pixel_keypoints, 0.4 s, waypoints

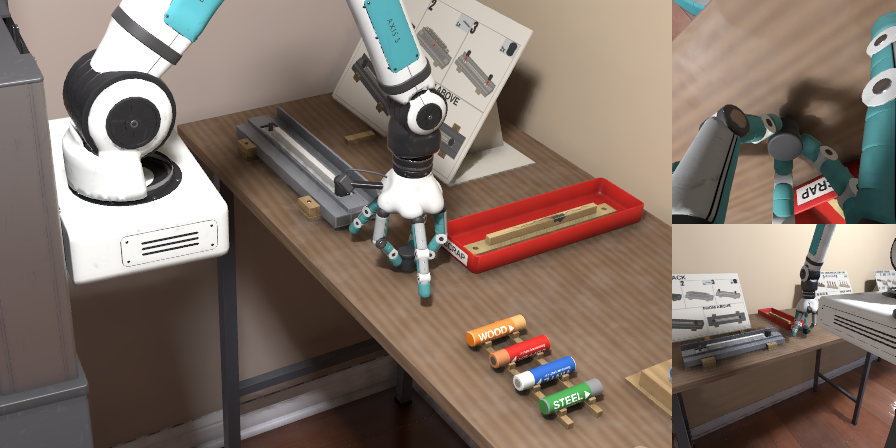R 108 48 1721, -3 86 51, 87 -23 43, 21, tips 0 -17 146, 100 -33 140, 11 16 146, -12 15 146, -100 -32 139. Camera 1812, 2 -86 -51

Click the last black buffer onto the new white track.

R565377494553485496568479492t500519488i496501503m489483488r512486489l510503506
